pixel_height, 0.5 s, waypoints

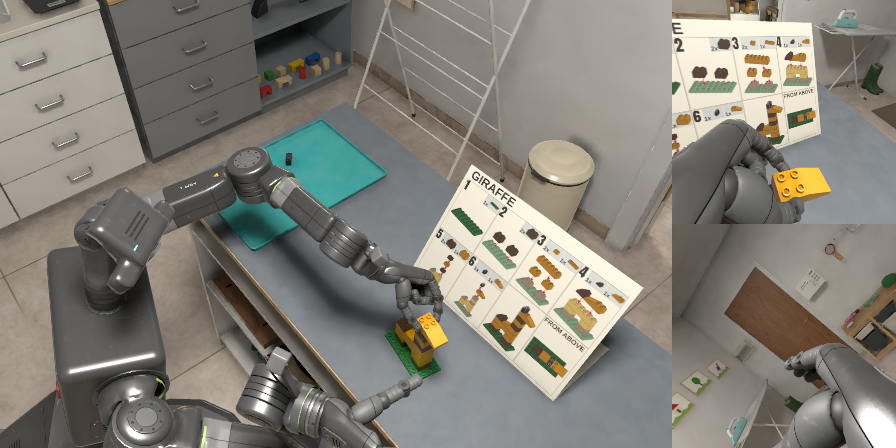R 121 750 333, 97 -6 25, 24 -10 -96, 96, tips 15 -12 123, 21 106 124, 4 106 125, -13 107 122, -28 104 102. L 176 1000 645, 31 73 -61, -89 0 -46, 15, tips 15 -25 124, 15 -67 125, 7 -45 63, -10 -42 56, -22 -42 51. Base. Camera 1174, 0 75 66, 100 0 0

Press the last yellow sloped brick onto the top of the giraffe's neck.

R428419424500500500500t500500500 L425318173500500500485t501486496i502514496m500500500r500500500l500500500 B500500500
